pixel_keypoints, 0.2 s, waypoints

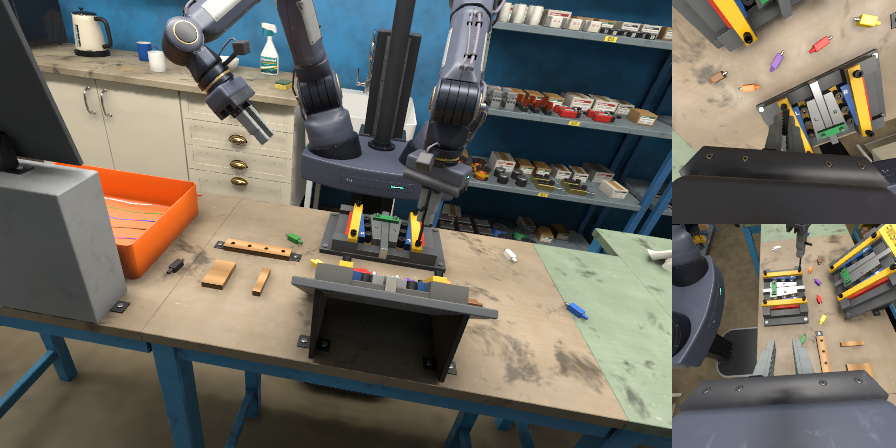R -147 -184 788, 63 71 33, -13 51 -85, 24. L 178 -15 756, -9 84 54, -78 -40 49, 6. Base. Camera 487, 10 -85 -52

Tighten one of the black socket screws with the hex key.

R386295500431361500425371500 L601405502584485502591492500 B500500500
